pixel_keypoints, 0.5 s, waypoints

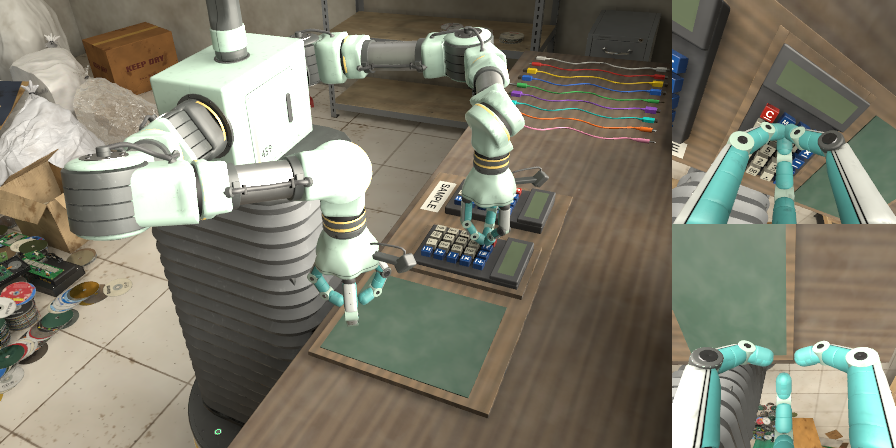R 24 126 913, 8 82 57, -85 35 -39, 26, tips 0 -21 132, 19 11 132, -18 10 133. L 277 24 1126, 8 82 57, 55 44 -71, 0, tips 0 7 146, 5 -2 146, -5 -2 146. Base. Camera 744, -8 -82 -57

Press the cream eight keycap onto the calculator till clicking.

R509528500527612502500633499t500500500i500500501m500500500 L640448519646538509627519528t500479488i473514479m527515478 B500500500
